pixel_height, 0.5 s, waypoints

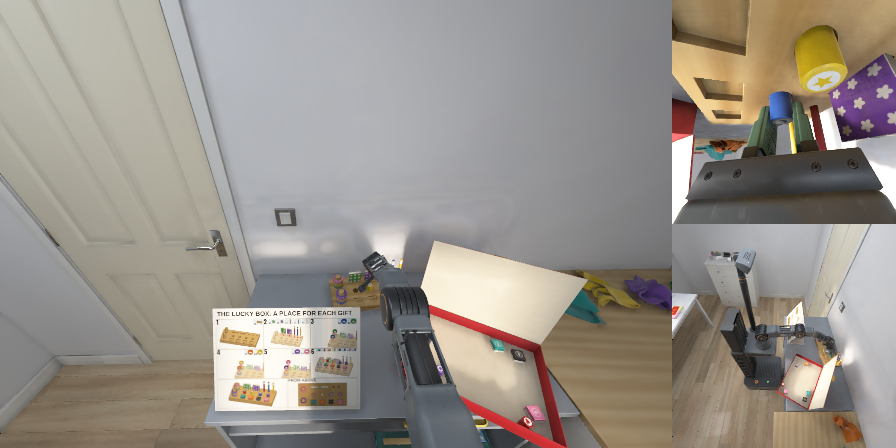R 221 748 709, 39 86 32, -63 0 78, 23. Base. Camera 808, 0 53 85, 100 0 0

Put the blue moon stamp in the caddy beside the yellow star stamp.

R384281055500500501515 B500500500
